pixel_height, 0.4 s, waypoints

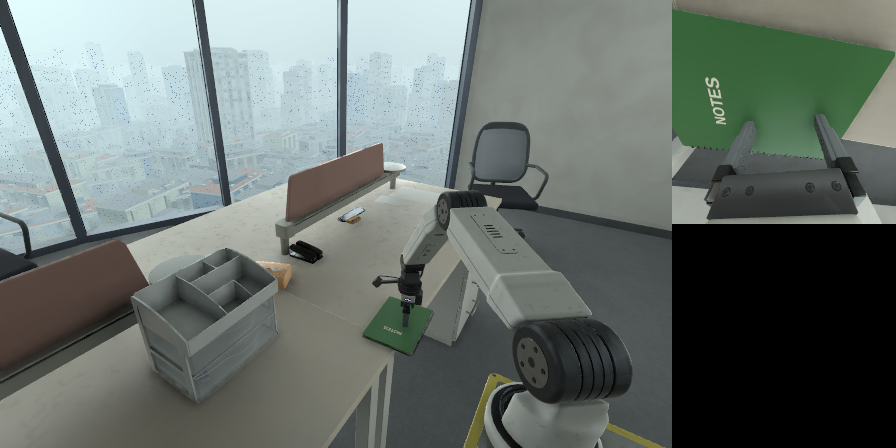R 216 704 842, 0 100 0, 25 0 97, 68. Camera 729, 0 43 90, 100 0 0

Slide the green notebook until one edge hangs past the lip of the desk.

R405314027504500495501
